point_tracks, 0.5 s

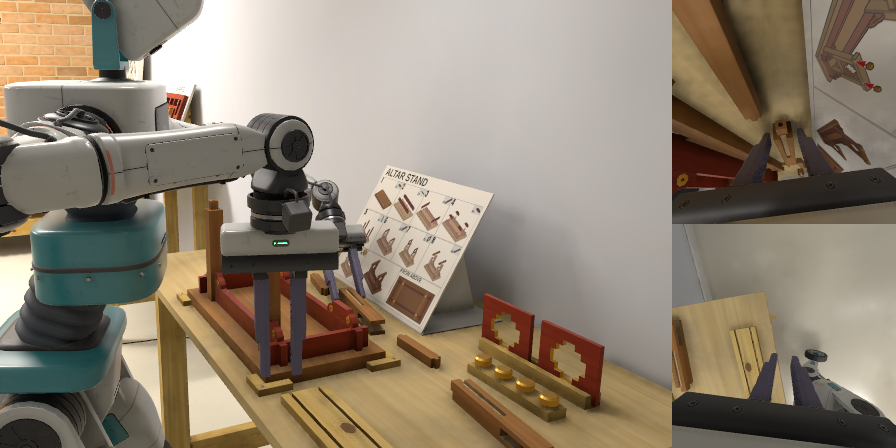R -65 163 791, -1 97 23, -99 3 -15, 25. L 26 153 1445, 20 84 -50, 96 -6 28, 48. Base. Camera 494, 1 -97 -22
0: (278.6, 263.7, 0.764)
1: (298.7, 360.5, 0.795)
2: (260.5, 362.7, 0.788)
10: (335.9, 246.3, 1.505)
11: (362.0, 293.0, 1.455)
12: (332.0, 295.7, 1.435)
base: (0.000, 0.000, 0.000)

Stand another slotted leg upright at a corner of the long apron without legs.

0: (278.4, 263.6, 0.764)
1: (298.6, 360.4, 0.795)
2: (260.4, 362.7, 0.788)
10: (335.8, 246.2, 1.505)
11: (354.0, 293.6, 1.450)
12: (340.1, 294.9, 1.441)
base: (0.000, 0.000, 0.001)
